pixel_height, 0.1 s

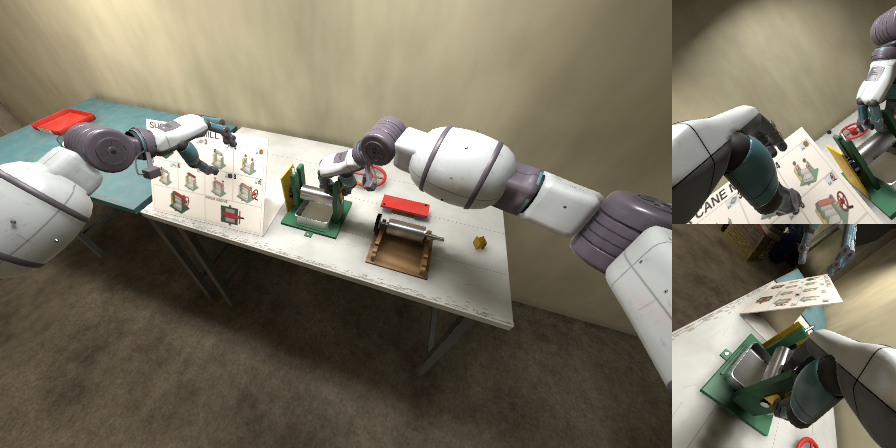R 6 526 618, 7 95 30, -94 -4 33, 17, tips 22 37 153, 34 74 154, 9 75 154. L -306 398 608, 28 85 45, -45 53 -72, 66, tips 21 -15 154, 29 -101 155, 6 -101 154. Base. Head 0 48. Camera 660, 0 74 67, 100 0 0

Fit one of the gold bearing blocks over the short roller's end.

R337188134500500500485t503517495i499492497m500493497 L219154263500500500500t500501500i500500500m500499500 B500500500
